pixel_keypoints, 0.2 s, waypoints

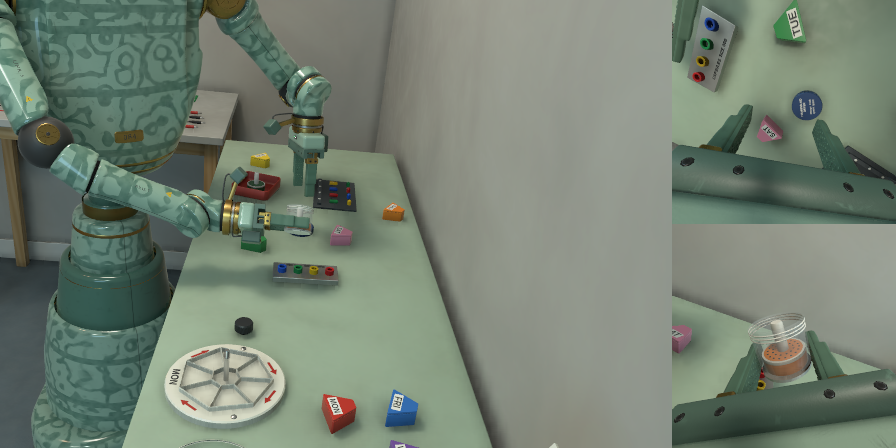R -65 2 1281, 99 10 8, 9 -15 -98, 51. L -71 -84 1434, -7 94 32, -34 -33 88, 74. Base. Camera 688, 11 -89 -44

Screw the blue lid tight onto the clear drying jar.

R404490500465503496467496504 L471378524462443529471466532 B500500500
